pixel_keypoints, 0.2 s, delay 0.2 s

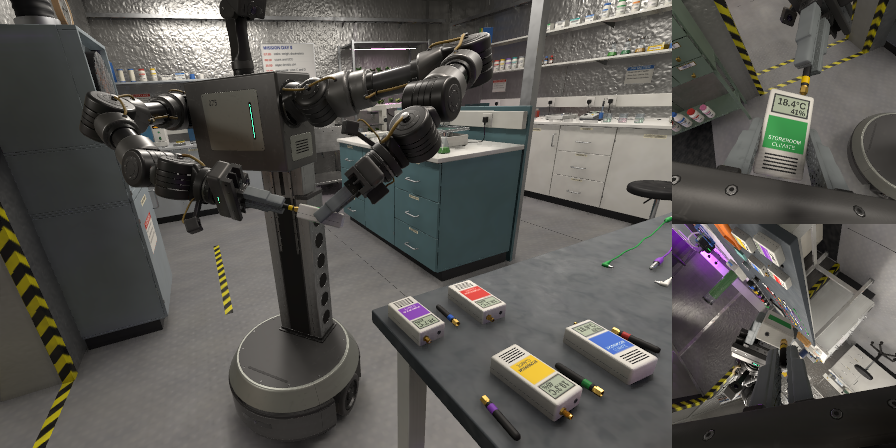R -109 -37 611, 96 25 -12, -6 60 80, 8. L -20 -17 587, -75 65 12, 13 -3 99, 44. Camera 1223, -7 -93 -35

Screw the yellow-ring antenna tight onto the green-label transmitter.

R383446502441466505442473497 L539417500491484492485483509
